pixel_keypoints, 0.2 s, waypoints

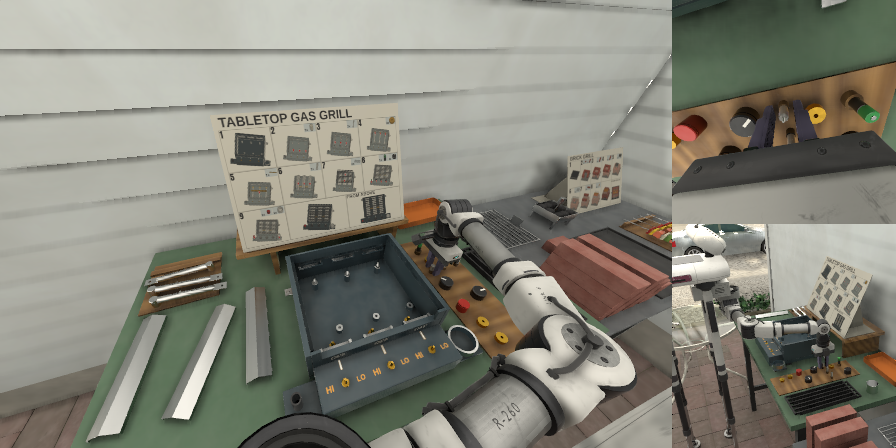R 316 143 730, 1 79 62, -31 -59 75, 26. Base. Head -19 38. Camera 1440, 0 -79 -62

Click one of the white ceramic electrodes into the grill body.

R606522496600571496591555497 B500500500
